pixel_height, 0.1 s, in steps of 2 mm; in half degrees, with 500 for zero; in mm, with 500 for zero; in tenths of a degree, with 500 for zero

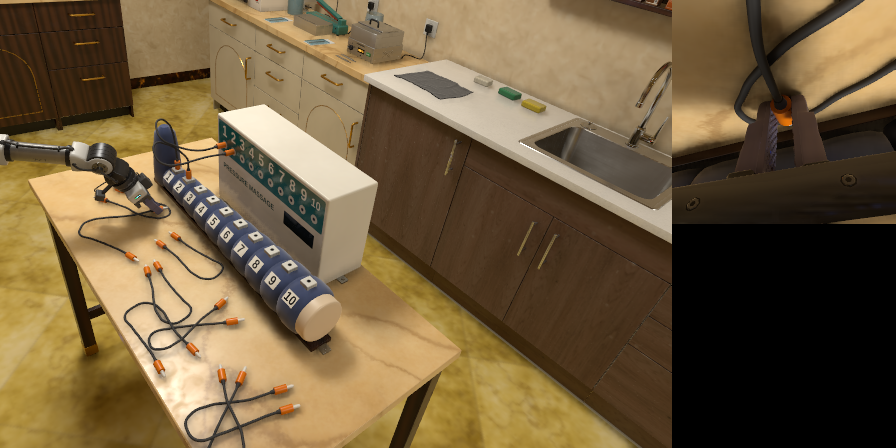R -416 871 1160, 45 84 30, -54 0 84, 14. Base. Camera 1687, 8 59 80, 99 -13 0

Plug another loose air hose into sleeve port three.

R155204413502501501487 B500500500
